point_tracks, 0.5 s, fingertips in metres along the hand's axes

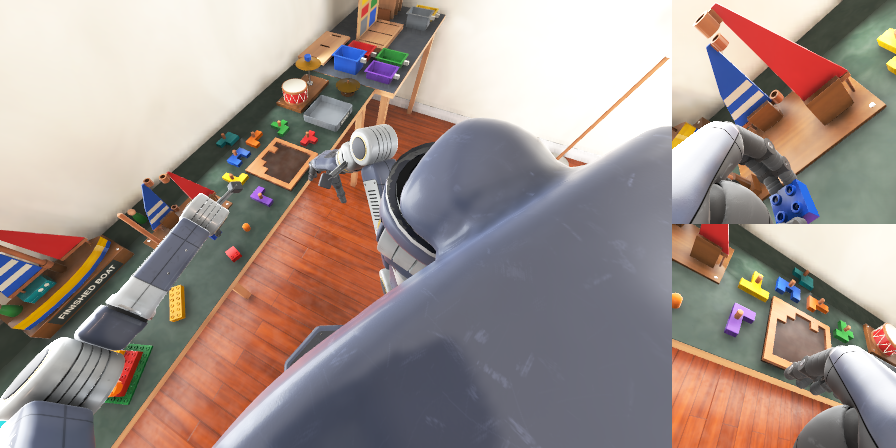R -24 -100 660, 0 50 87, -73 -59 34, 96, tips 15 -12 123, 21 106 124, 4 106 125, -13 107 122, -28 104 102. L -361 18 703, -3 48 87, 86 46 -22, 25, tips 15 -28 124, 22 -68 125, 6 -68 124, -10 -41 58, -21 -40 52. Base. Camera 725, 0 -50 -87
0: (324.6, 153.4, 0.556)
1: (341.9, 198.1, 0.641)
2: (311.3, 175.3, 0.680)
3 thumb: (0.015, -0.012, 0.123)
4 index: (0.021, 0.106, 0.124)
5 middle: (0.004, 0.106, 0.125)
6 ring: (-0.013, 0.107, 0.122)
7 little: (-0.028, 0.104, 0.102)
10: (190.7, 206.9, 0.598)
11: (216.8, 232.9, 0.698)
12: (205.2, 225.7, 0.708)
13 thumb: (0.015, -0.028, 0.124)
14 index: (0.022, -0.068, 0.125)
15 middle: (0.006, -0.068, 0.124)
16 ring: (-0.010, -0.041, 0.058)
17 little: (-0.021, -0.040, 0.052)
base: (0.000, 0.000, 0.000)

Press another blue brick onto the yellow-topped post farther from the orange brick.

0: (324.9, 153.3, 0.557)
1: (342.2, 197.9, 0.641)
2: (311.6, 175.1, 0.681)
10: (191.4, 206.6, 0.598)
11: (215.6, 231.4, 0.700)
12: (207.7, 226.6, 0.706)
13 thumb: (0.019, -0.064, 0.107)
14 index: (0.020, -0.046, 0.118)
15 middle: (0.005, -0.049, 0.116)
16 ring: (-0.010, -0.041, 0.056)
17 little: (-0.021, -0.042, 0.051)
base: (0.000, 0.004, 0.028)
